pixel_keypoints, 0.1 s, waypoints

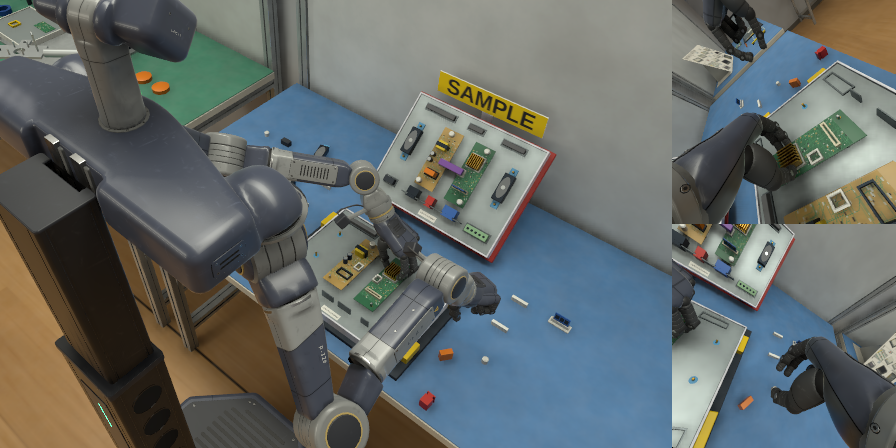R 257 174 1246, -1 68 73, 80 -44 41, 25, tips 15 27 124, 24 67 125, 6 67 125, -10 40 66, -21 39 59. L 134 103 1435, 1 69 73, -75 -48 46, 27, tips 14 -26 124, 24 -68 125, 6 -67 125, -10 -43 56, -22 -42 51. Base. Camera 1978, 1 -68 -73

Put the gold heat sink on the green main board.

R636572500t500500500l499500500 L560519506551565504562575509t503473491i498514496m500514495r500500500l501502501 B501500500
